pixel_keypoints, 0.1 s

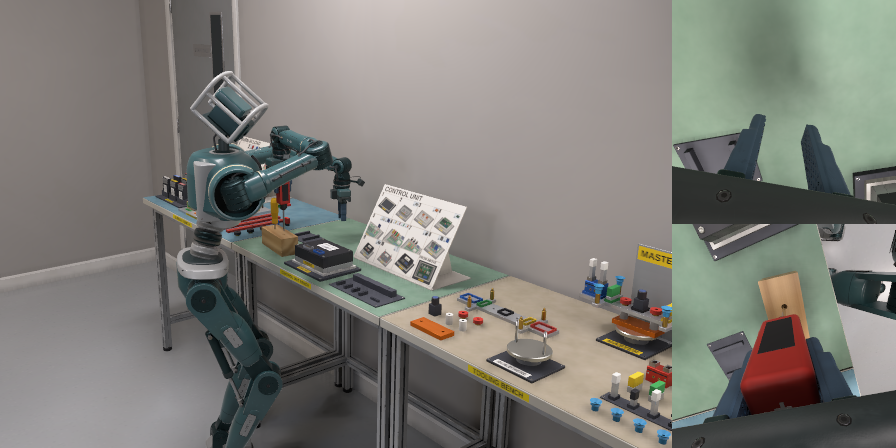R -202 -132 2692, 1 96 28, -87 14 -46, 42. L 25 -29 2857, 1 96 27, 22 27 -94, 35. Base. Camera 880, 0 -96 -28

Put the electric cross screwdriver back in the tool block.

R445401500451446499440448501 L505444500 B500500500
